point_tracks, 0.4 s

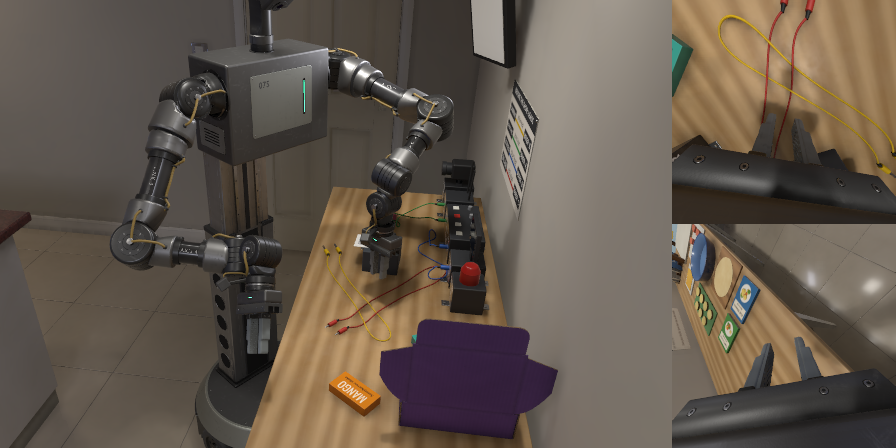R -168 267 1194, 0 98 -22, -67 16 73, 30. L 119 134 1556, -4 92 40, -67 -32 67, 24. Base. Camera 962, 2 -88 -48
0: (258.5, 291.1, 1.220)
1: (263.5, 347.1, 1.176)
2: (250.2, 347.1, 1.212)
10: (380.6, 232.1, 1.508)
11: (372.0, 268.1, 1.571)
12: (383.2, 274.0, 1.542)
base: (0.000, 0.000, 0.000)

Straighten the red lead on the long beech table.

0: (258.6, 291.3, 1.220)
1: (263.6, 347.2, 1.176)
2: (250.3, 347.2, 1.212)
10: (379.6, 252.6, 1.539)
11: (370.2, 285.5, 1.607)
12: (381.1, 292.3, 1.578)
